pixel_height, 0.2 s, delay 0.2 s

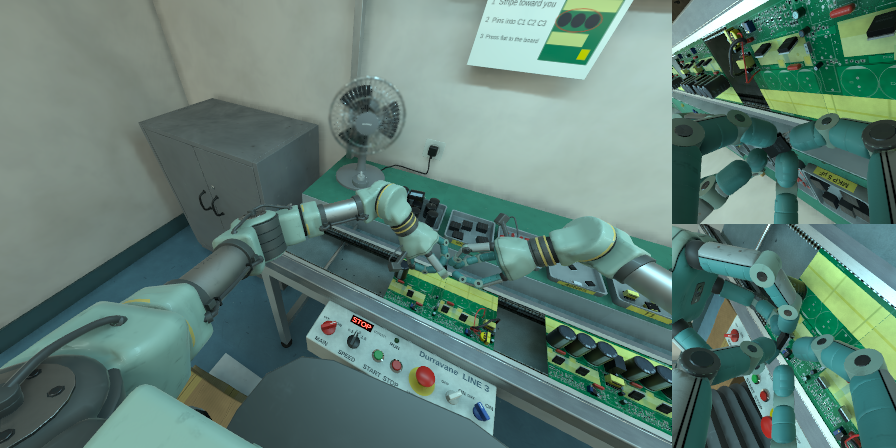R 302 480 373, -70 66 26, 61 75 -26, 17, tips 0 -17 146, 14 8 146, -14 8 147. L 275 508 384, 66 71 -26, -67 71 22, 14, tips 0 14 131, 14 -6 132, -15 -6 133. Base. Head 22 42. Camera 672, 2 68 73, 100 -3 0

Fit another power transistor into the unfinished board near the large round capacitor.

R448268176500500502499t500500501i500500501m500500500 L440269163500500500486t500498499i494502497m507502496 B500500500 E500500
